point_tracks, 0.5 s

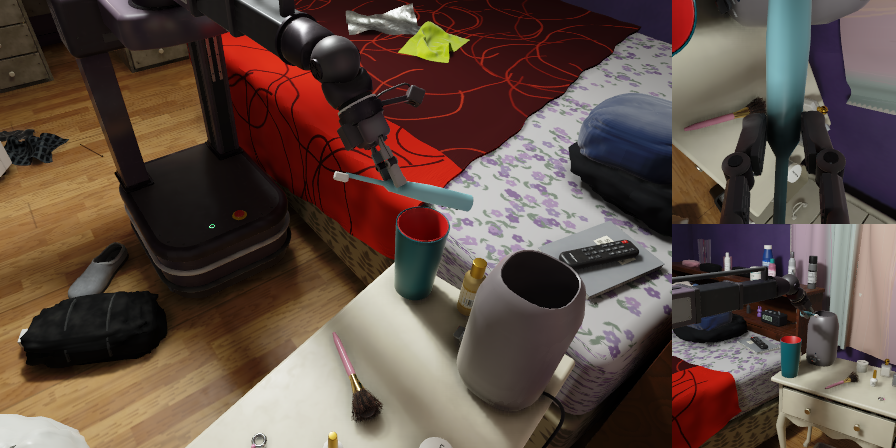R 88 -66 740, 46 89 7, 26 -5 -97, 20. Camera 761, 0 -74 -68
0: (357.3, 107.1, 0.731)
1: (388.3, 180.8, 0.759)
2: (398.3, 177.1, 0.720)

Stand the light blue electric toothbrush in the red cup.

0: (370.3, 101.7, 0.741)
1: (401.5, 174.9, 0.753)
2: (412.4, 169.3, 0.742)
